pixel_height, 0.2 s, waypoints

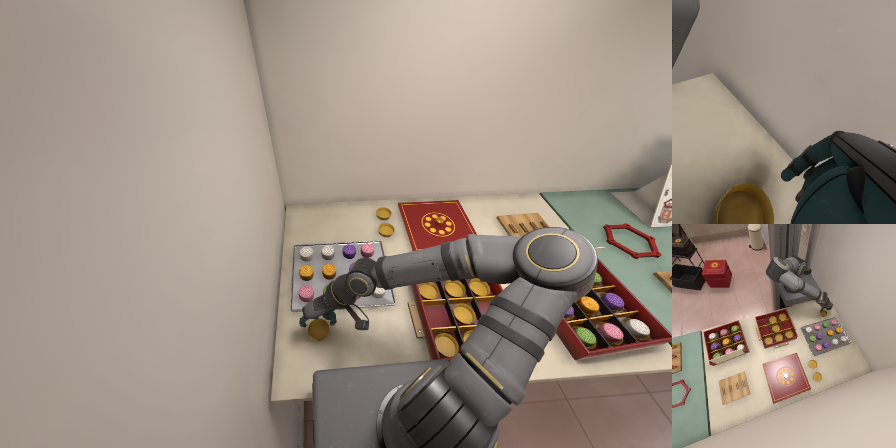R -46 679 278, 0 100 0, -100 0 -7, 41, tips 13 3 104, 13 75 106, 5 37 62. Base. Head -5 48. Camera 732, 0 74 68, 100 0 0

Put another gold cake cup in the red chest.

R317323047500500500501t500498500i500503500m500500500 E499500
